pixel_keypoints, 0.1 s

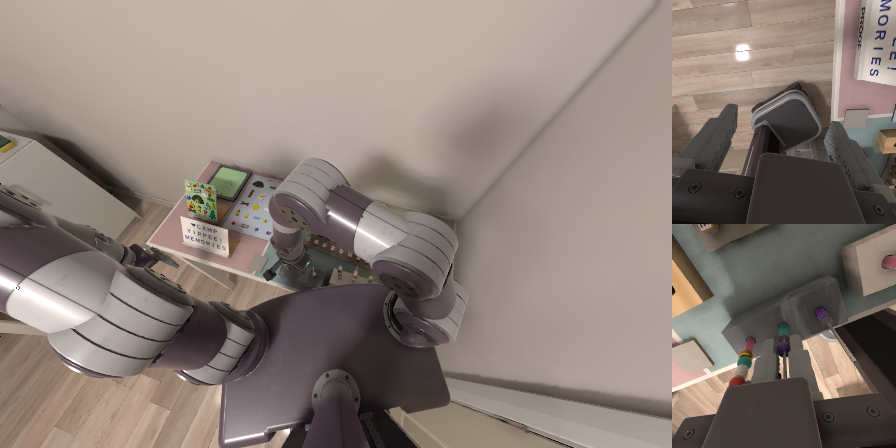R -124 147 783, 0 49 87, 86 45 -25, 14. L -488 149 635, -1 49 87, 56 -72 41, 94. Base. Camera 862, 0 -49 -87

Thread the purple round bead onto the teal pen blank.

R458546514457560514469570510 L287557500 B500500500
